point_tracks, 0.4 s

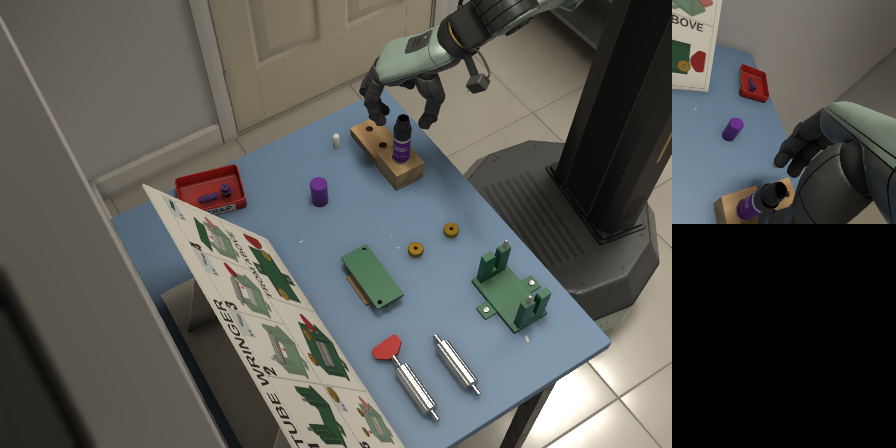R 106 -171 1179, 4 56 83, -96 -20 18, 49, tips 20 22 149, 30 90 150, 8 90 150, -13 48 79. Base. Camera 1036, -4 -56 -83
0: (404.9, 58.4, 1.079)
1: (423.6, 118.4, 1.172)
2: (380.9, 110.9, 1.185)
3: (0.020, 0.022, 0.149)
4: (0.030, 0.090, 0.150)
5: (0.008, 0.090, 0.150)
6: (-0.013, 0.048, 0.079)
base: (0.000, 0.000, 0.000)

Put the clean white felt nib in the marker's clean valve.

0: (405.7, 49.1, 1.065)
1: (425.0, 105.5, 1.164)
2: (380.8, 107.8, 1.165)
3: (0.021, 0.021, 0.149)
6: (-0.013, 0.049, 0.080)
